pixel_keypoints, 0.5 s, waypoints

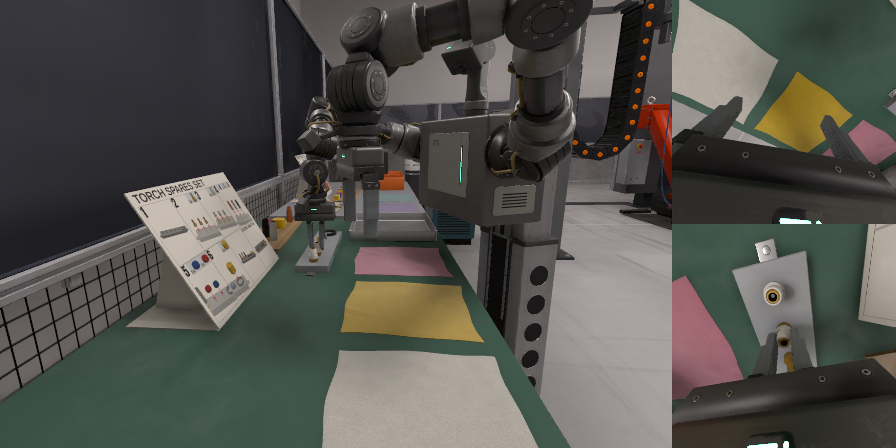R -56 58 1052, 3 97 23, -99 0 11, 19. L 38 -4 598, 3 97 23, -22 -22 95, 110. Base. Camera 349, -3 -97 -23

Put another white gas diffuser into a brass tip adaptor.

R478467500488528499470528501 L521384500 B500500500
